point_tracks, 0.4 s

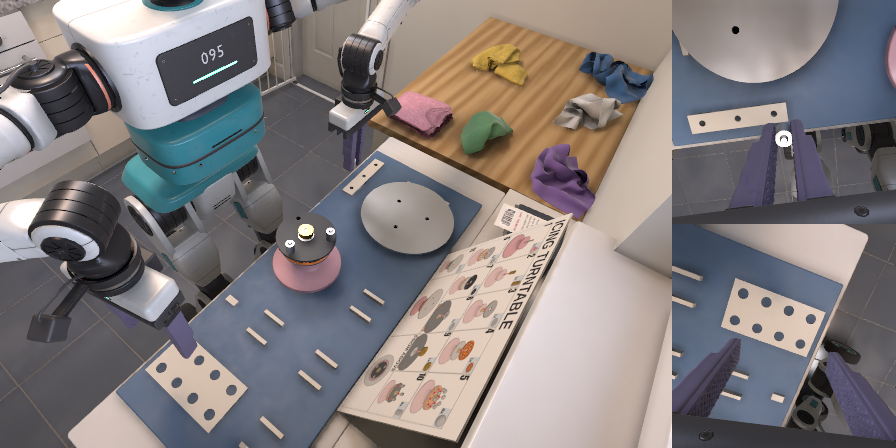R -257 158 578, -5 62 78, -90 -36 23, 90. L 37 -142 912, -3 61 79, -61 62 -51, 16. Base. Camera 746, 4 -62 -78
0: (129.0, 291.4, 0.484)
1: (189.6, 348.0, 0.565)
2: (129.2, 316.1, 0.591)
10: (355.0, 118.0, 0.817)
11: (346.6, 165.1, 0.903)
12: (355.6, 156.8, 0.921)
base: (0.000, 0.000, 0.000)

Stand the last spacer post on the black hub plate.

0: (128.7, 291.3, 0.484)
1: (189.5, 347.9, 0.565)
2: (129.1, 316.0, 0.590)
10: (328.0, 133.4, 0.747)
11: (322.5, 182.1, 0.834)
12: (330.5, 174.9, 0.848)
